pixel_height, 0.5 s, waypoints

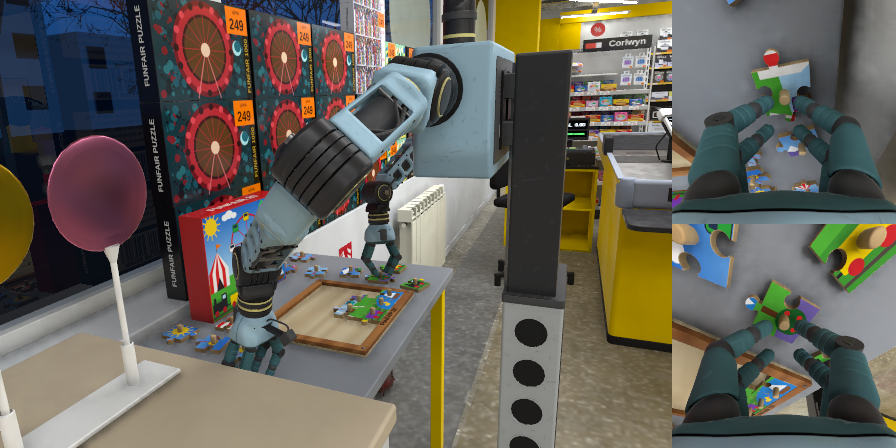R 108 482 1329, 2 99 -14, 98 0 18, 21, tips 19 -19 131, 19 18 131, -19 19 131, -19 -19 131. L -171 483 806, -11 99 9, -61 0 -79, 19, tips 18 18 131, 19 -18 131, -19 -19 131, -19 19 131. Base. Camera 518, -1 25 97, 100 5 0

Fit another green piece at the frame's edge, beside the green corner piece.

R380272030500500500484t500508500i500491500m500493500r500507500 L254377028500500500484t500492500i500508500m500508500r500492500 B500500500
